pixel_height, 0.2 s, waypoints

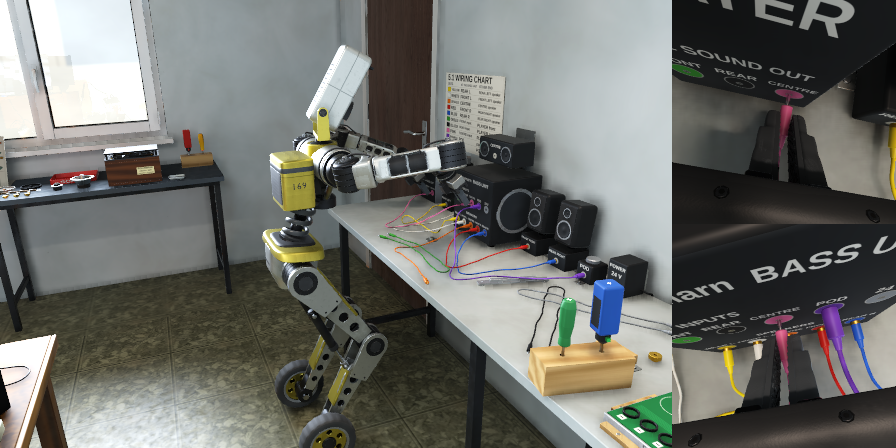R 438 552 1797, 54 82 18, 33 0 -95, 8. L 377 642 2258, 54 82 19, 33 0 -94, 9. Base. Camera 698, -1 33 95, 100 4 0

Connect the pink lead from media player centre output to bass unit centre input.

R464200146500500500492 L425190056500500500491 B500500500
